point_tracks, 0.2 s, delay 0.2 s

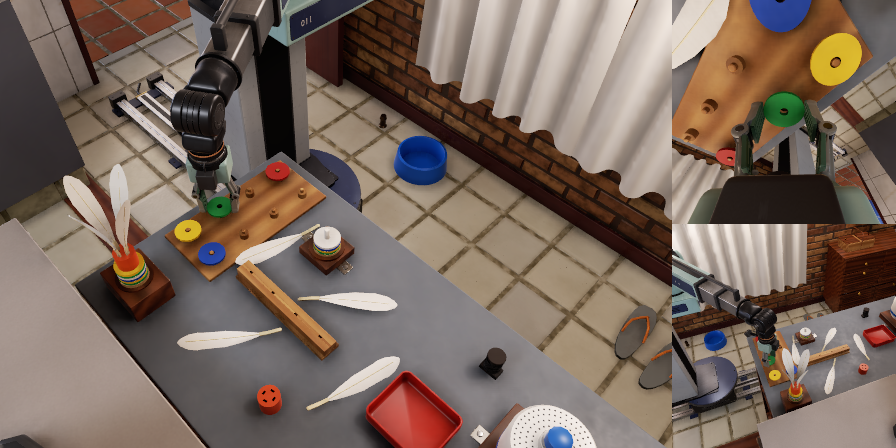R -226 -39 1149, -1 62 78, -100 -2 1, 49. Base. Camera 915, 1 -63 -78
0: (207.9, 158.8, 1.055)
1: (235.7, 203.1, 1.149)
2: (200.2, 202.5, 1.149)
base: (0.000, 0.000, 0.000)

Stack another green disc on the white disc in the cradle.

0: (248.5, 161.0, 1.012)
1: (272.5, 206.9, 1.105)
2: (238.4, 206.3, 1.106)
